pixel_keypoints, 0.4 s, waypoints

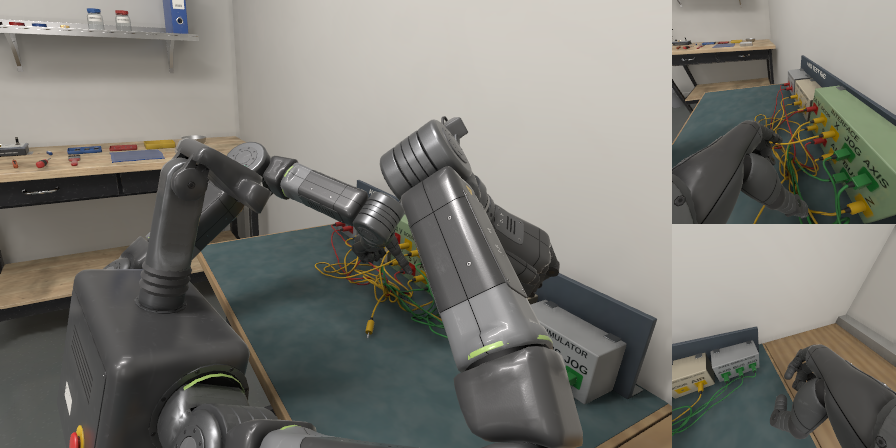R 219 73 559, 13 67 74, 95 13 -28, 13, tips 17 27 106, 18 67 108, 6 44 75, -10 40 67, -21 39 60. L 121 78 947, 47 67 58, 52 31 -79, 64, tips 15 7 124, 15 -100 126, 6 -43 74, -10 -40 66, -21 -39 59. Base. Camera 531, 2 -94 -35

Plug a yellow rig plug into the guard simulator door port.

R684489500651579501681586499t500500500i499500500m500500499r500500500l500500500 L531497501562558512545544490t500479500i500517500m500500500r500500500l501500498 B500500500
